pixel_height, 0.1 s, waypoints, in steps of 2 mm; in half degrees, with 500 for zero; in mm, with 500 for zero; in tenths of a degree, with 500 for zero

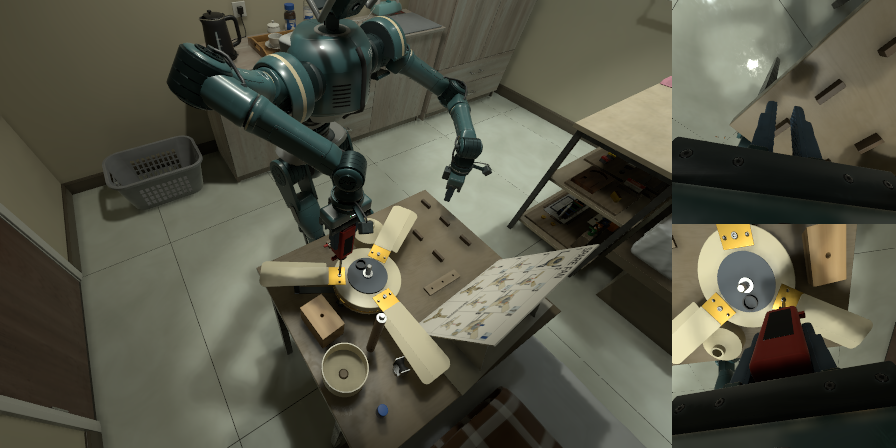R 39 595 449, -1 100 -2, -79 -2 -61, 42. L 435 774 791, 1 100 0, -39 1 -92, 18. Base. Camera 1607, 3 77 64, 100 -4 0

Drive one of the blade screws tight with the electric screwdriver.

R341240501501500499491 L447195417500501500500 B500500500
